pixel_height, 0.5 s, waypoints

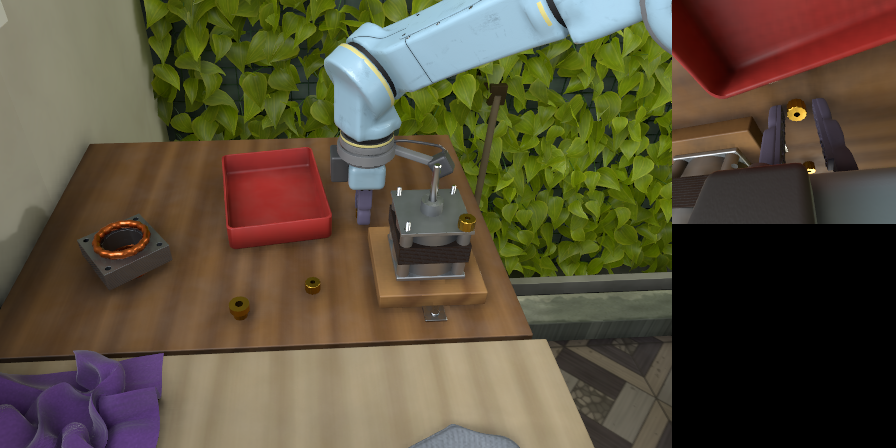R 38 447 571, 0 100 0, -5 0 100, 26. Camera 463, 0 63 77, 100 -1 0

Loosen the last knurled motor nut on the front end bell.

R389171076500555500500
